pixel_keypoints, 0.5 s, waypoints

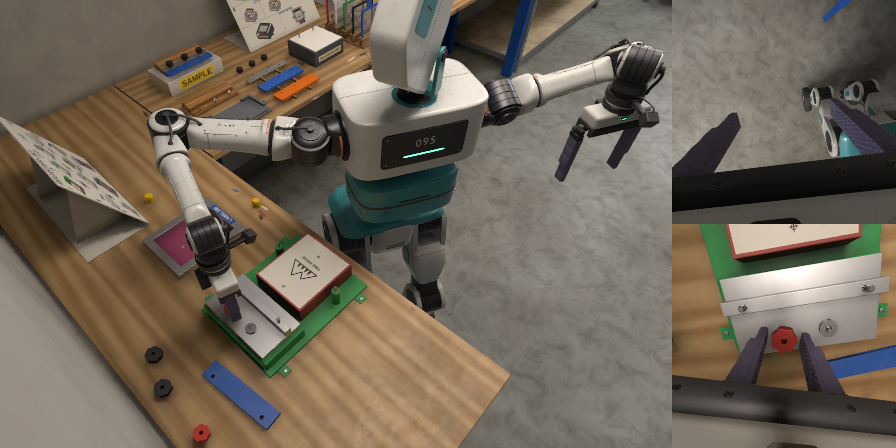R -242 192 1095, 2 66 75, 49 65 -58, 45. L 572 -127 1076, 2 66 75, -96 23 -18, 128. Base. Camera 1026, -2 -66 -75

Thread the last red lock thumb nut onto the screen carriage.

R381577471385605475399639472 L770351500720426500776405500
